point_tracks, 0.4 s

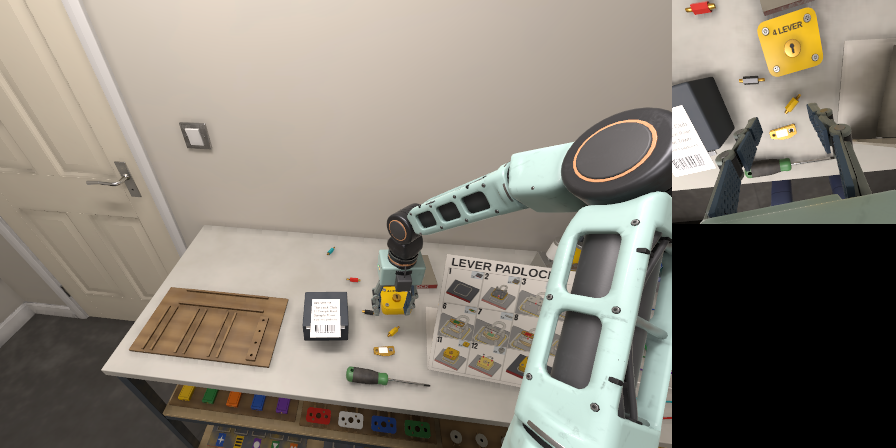R 145 215 786, 0 77 64, 100 -1 1, 66. Base. Camera 773, 0 -77 -63
0: (397.4, 275.6, 0.709)
1: (374.6, 306.4, 0.785)
2: (407.7, 306.0, 0.787)
base: (0.000, 0.000, 0.000)

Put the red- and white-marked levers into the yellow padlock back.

0: (391.3, 309.6, 0.694)
1: (368.5, 338.1, 0.769)
2: (402.3, 337.6, 0.770)
